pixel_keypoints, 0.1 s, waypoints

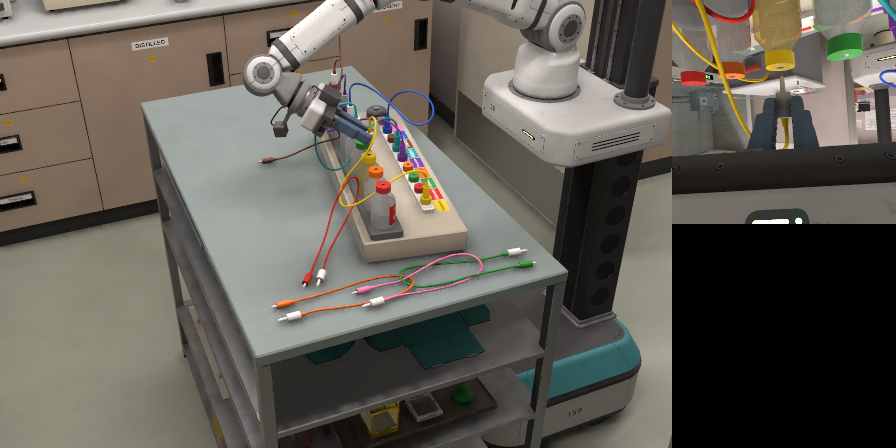R 56 -170 1589, 87 48 15, 16 -55 82, 13. Base. Camera 924, -3 -83 -55

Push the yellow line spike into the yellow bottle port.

R474319500528370503529362496 B500500500
